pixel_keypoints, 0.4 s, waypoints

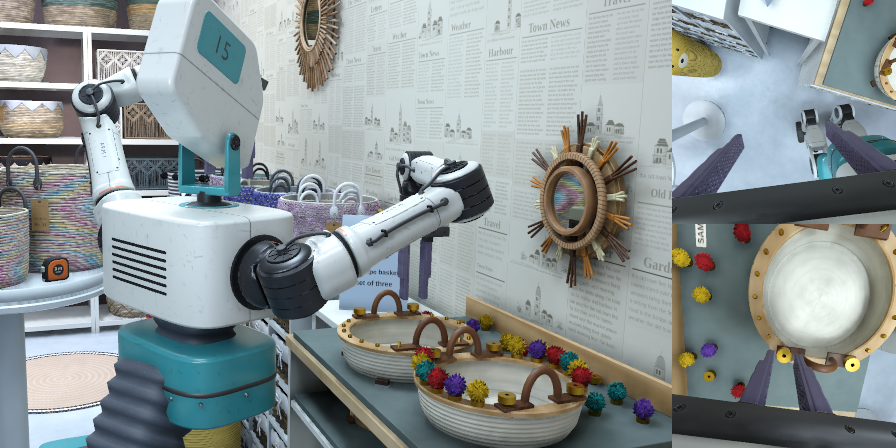R 159 141 1498, -2 99 14, -95 2 -30, 31. L -240 -117 1625, -2 99 14, 70 11 -70, 128. Base. Camera 1274, 2 -99 -14

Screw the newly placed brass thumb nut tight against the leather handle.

R578516500579599510573606489 L392339500 B500500500
